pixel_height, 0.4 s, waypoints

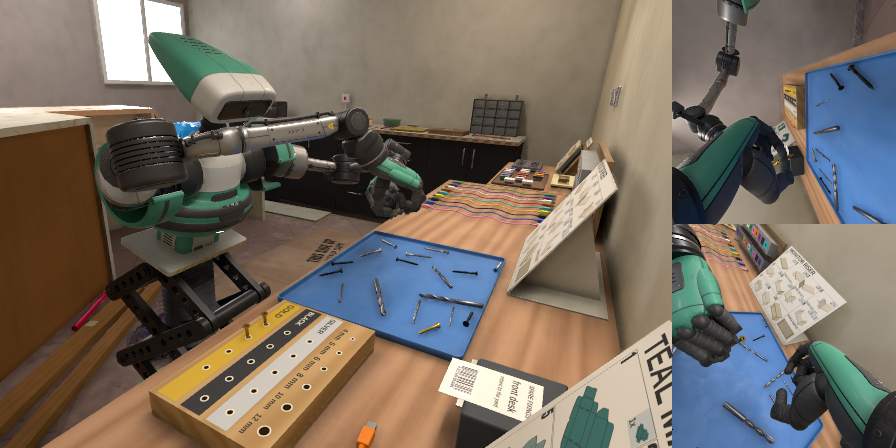R 135 247 792, 6 99 10, 98 -8 17, 13, tips 17 27 106, 17 66 108, 7 43 74, -10 41 66, -21 39 59. L 144 279 893, 39 60 -70, 83 11 55, 0, tips 18 -38 106, 19 -53 108, 7 -44 65, -10 -42 57, -22 -41 52. Base. Camera 426, 1 32 95, 100 -4 0

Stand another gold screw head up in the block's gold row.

R420201199505462496501t500499500i500500500m500500500r500500500l500500500 L398208165477514473500t500497498i501503498r500501501l501500500 B500500500
